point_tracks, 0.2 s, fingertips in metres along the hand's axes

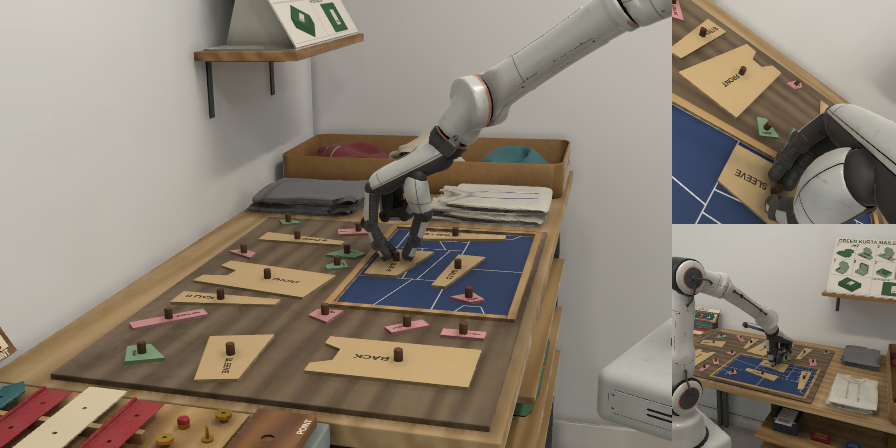R 107 43 1553, 3 96 28, -92 -9 39, 15, tips 22 48 176, 34 84 178, 9 84 178, -14 57 94, -30 56 84. Base. Camera 503, -3 -96 -27
0: (396.2, 180.1, 1.520)
1: (406.2, 248.7, 1.546)
2: (387.3, 246.8, 1.560)
3 thumb: (0.022, 0.048, 0.176)
4 index: (0.034, 0.084, 0.178)
5 middle: (0.009, 0.084, 0.178)
6 ring: (-0.014, 0.057, 0.094)
7 little: (-0.030, 0.056, 0.084)
base: (0.000, 0.000, 0.000)

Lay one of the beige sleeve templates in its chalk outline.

0: (396.2, 180.0, 1.520)
1: (404.4, 248.5, 1.548)
2: (389.0, 246.8, 1.558)
3 thumb: (0.021, 0.052, 0.176)
4 index: (0.034, 0.080, 0.178)
5 middle: (0.009, 0.079, 0.178)
6 ring: (-0.014, 0.058, 0.093)
